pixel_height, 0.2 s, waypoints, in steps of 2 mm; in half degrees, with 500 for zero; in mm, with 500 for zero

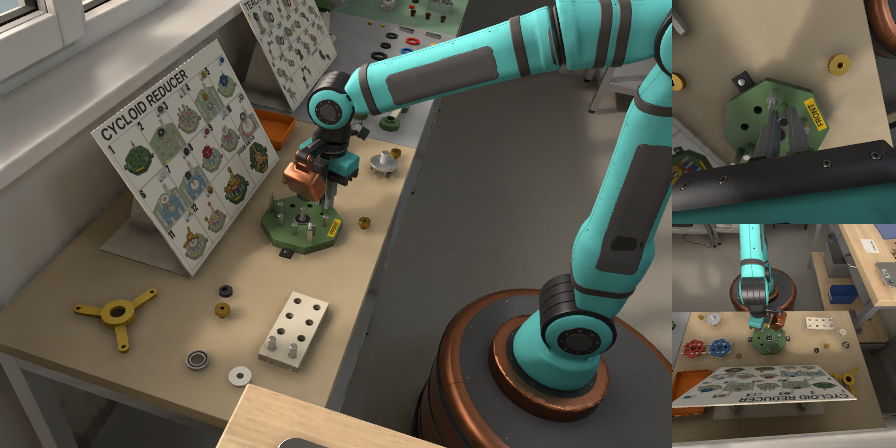R 43 679 874, 0 100 0, 84 0 -54, 11. Camera 1465, 6 64 76, 100 -10 0

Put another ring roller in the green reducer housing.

R323200392500500500489
